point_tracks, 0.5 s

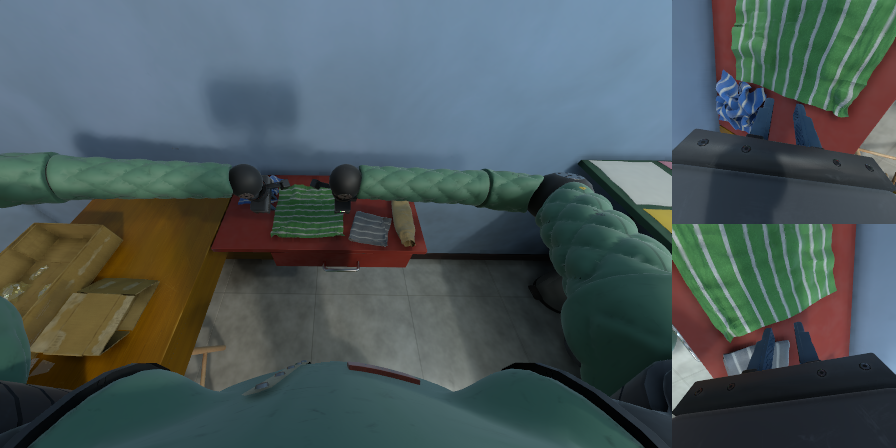R 15 -73 787, -5 18 98, 1 -98 18, 29. L -225 -74 788, 5 18 98, -2 98 -18, 28. Base. Head 0 52. Camera 1436, 0 -61 -79
0: (342.0, 191.4, 0.669)
1: (339.1, 209.0, 0.782)
2: (339.2, 195.6, 0.791)
10: (257.6, 191.1, 0.670)
11: (270.6, 208.6, 0.784)
12: (271.5, 195.2, 0.792)
base: (0.000, 0.000, 0.000)
head: (-0.001, 0.900)

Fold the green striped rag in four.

0: (338.5, 165.5, 0.742)
1: (337.1, 192.0, 0.840)
2: (337.1, 180.2, 0.862)
10: (266.3, 165.5, 0.741)
11: (275.0, 192.2, 0.839)
12: (276.8, 180.1, 0.862)
head: (0.001, 0.899)
